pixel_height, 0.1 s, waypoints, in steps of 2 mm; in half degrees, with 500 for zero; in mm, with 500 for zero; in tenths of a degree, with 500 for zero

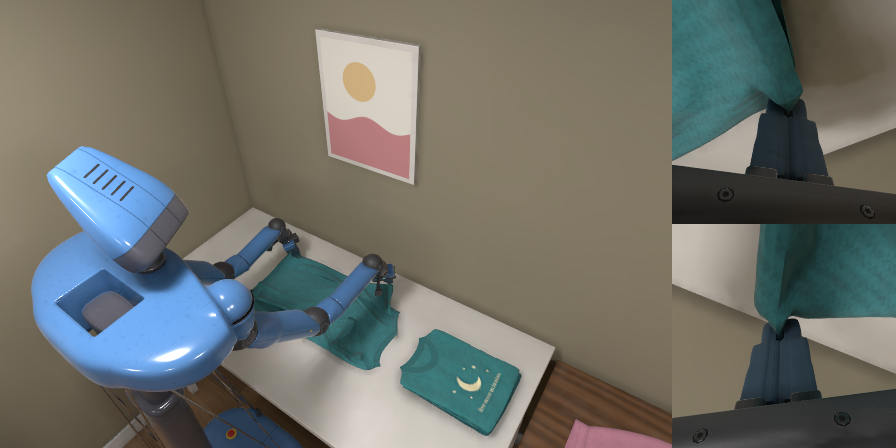R 109 1401 1309, 31 85 42, -95 29 10, 4. L -298 1443 1558, 23 93 29, -27 -23 94, 4. Base. Camera 2286, -5 64 77, 100 8 0

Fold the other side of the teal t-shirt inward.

R392276439514517504496 L297249419499479490496 B500500500
